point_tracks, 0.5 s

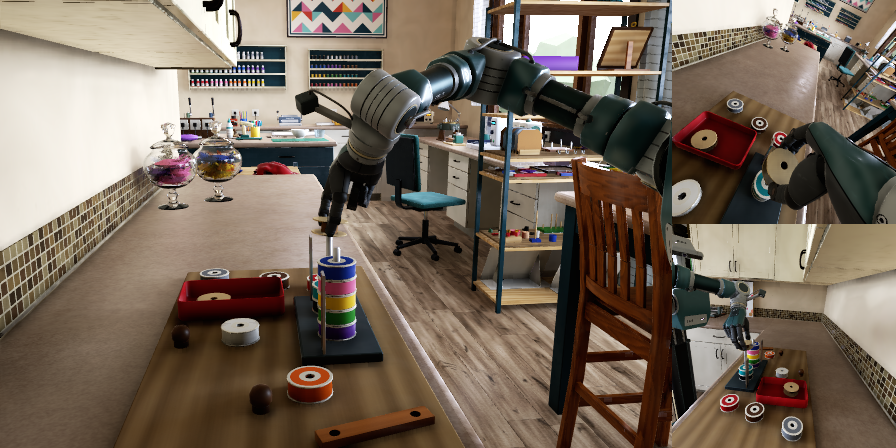R -10 -1 903, -27 94 19, -8 -22 97, 41, tips 15 18 125, 24 75 125, 6 71 125, -10 41 59, -22 41 53. Base. Camera 366, 0 -98 -22
0: (349.9, 147.7, 0.881)
1: (330.1, 226.4, 0.874)
2: (327.5, 218.0, 0.933)
3: (0.015, 0.018, 0.125)
4: (0.024, 0.075, 0.125)
5: (0.006, 0.071, 0.125)
6: (-0.010, 0.041, 0.059)
7: (-0.022, 0.041, 0.053)
base: (0.000, 0.000, 0.000)

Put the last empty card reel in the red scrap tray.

0: (349.7, 137.9, 0.877)
1: (329.5, 215.8, 0.878)
2: (327.5, 210.0, 0.922)
3: (0.016, 0.023, 0.123)
4: (0.023, 0.070, 0.124)
5: (0.006, 0.070, 0.125)
6: (-0.010, 0.041, 0.058)
7: (-0.022, 0.041, 0.052)
